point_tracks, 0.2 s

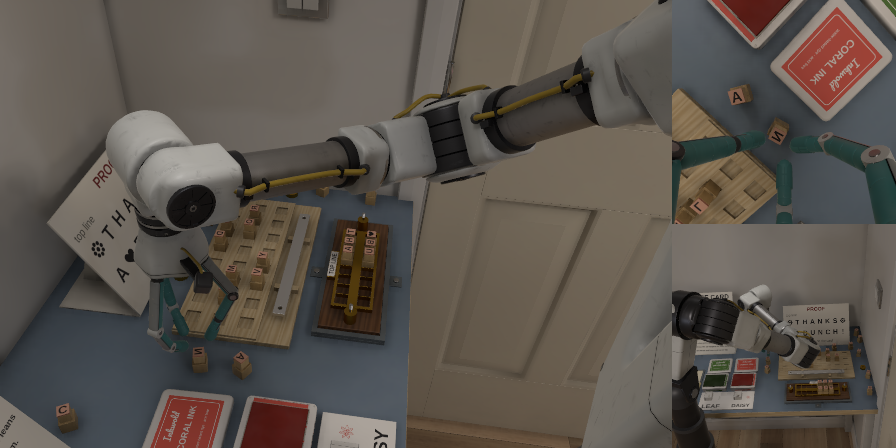R -201 152 771, -4 77 64, -99 7 -14, 23, tips 0 -27 200, 12 6 200, -11 7 200. Base. Camera 691, 5 -77 -64
0: (175.1, 272.0, 0.694)
1: (203.6, 333.0, 0.774)
2: (171.4, 335.9, 0.768)
3: (0.000, -0.027, 0.200)
4: (0.012, 0.006, 0.200)
5: (-0.011, 0.007, 0.200)
base: (0.000, 0.000, 0.000)

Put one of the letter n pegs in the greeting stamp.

0: (176.4, 278.8, 0.702)
1: (203.9, 338.6, 0.782)
2: (172.1, 341.5, 0.775)
